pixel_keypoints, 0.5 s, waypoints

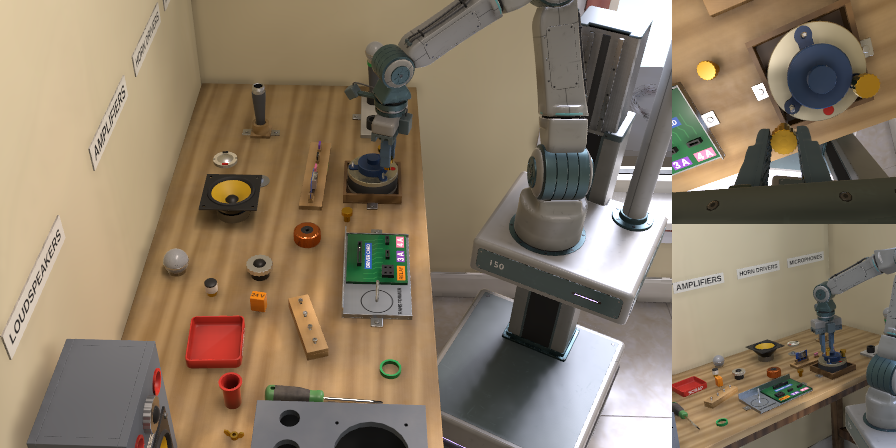R 112 -144 1774, -1 76 65, 33 -61 72, 23. Base. Camera 1153, 0 -76 -64

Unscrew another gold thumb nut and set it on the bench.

R563356484555427493565426477 B500500500
